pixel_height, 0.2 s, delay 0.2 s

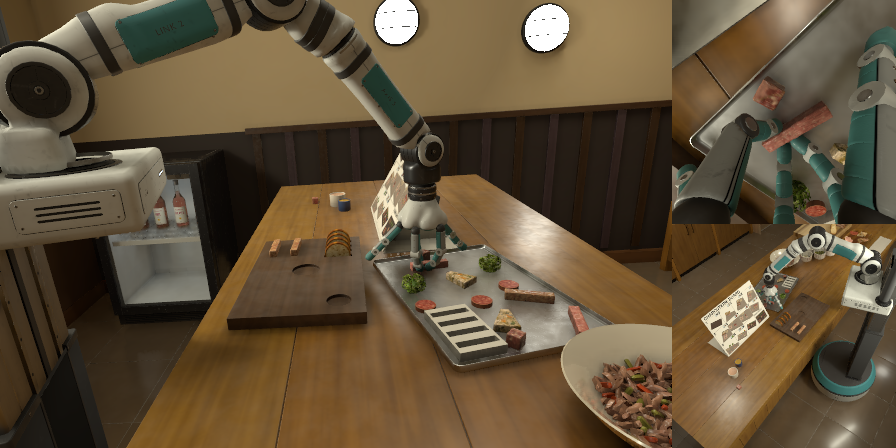R 169 380 873, 0 100 0, 13 0 -99, 17, tips 0 -17 147, 110 -36 132, 9 13 147, -9 13 147, -112 -36 130. Base. Camera 402, -2 30 95, 100 7 0

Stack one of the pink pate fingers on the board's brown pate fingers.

R422255037500500500483t500508494i491503507m497495496r503495497l510503508 B500500500
